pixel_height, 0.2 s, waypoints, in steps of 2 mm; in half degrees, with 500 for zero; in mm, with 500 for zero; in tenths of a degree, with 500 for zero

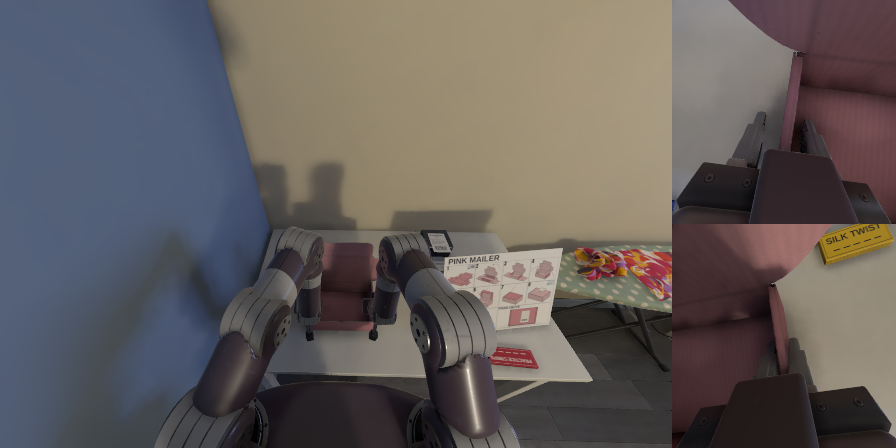R 136 833 444, 0 82 58, 100 1 -1, 15. L -108 845 447, -12 81 57, 99 16 -2, 46. Base. Camera 1653, 0 69 73, 100 0 0

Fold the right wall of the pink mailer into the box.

R371303405500500499495 L307302402502500500500 B500500500
